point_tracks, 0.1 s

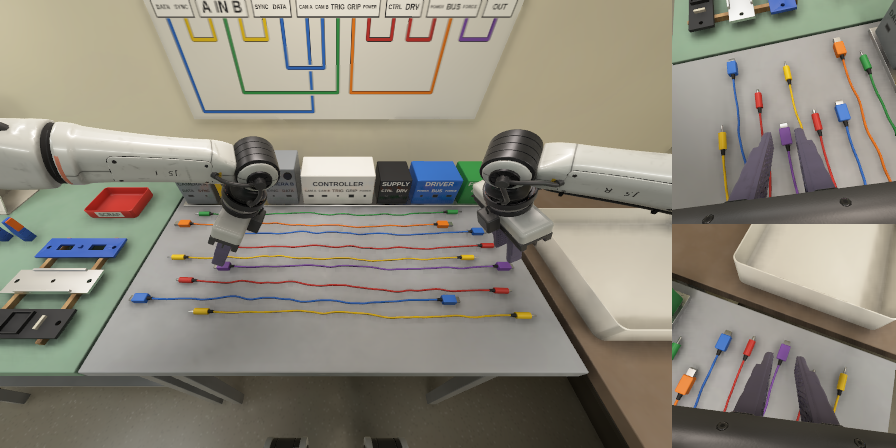R 355 51 518, 47 53 71, 21 71 -67, 30. L -243 61 534, -49 57 66, 5 -73 68, 30. Base. Head 0 48. Camera 499, 0 -67 -74
0: (507.2, 215.9, 0.433)
1: (498.3, 238.8, 0.535)
2: (514.3, 257.4, 0.501)
10: (233.9, 218.7, 0.455)
11: (225.6, 242.3, 0.551)
12: (217.1, 261.3, 0.517)
base: (0.000, 0.000, 0.000)
head: (0.001, 0.837)

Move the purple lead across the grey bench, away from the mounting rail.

0: (505.0, 218.5, 0.448)
1: (500.3, 241.3, 0.546)
2: (513.6, 260.3, 0.512)
10: (234.7, 219.3, 0.459)
11: (225.5, 242.9, 0.554)
12: (218.0, 261.9, 0.521)
head: (0.002, 0.837)
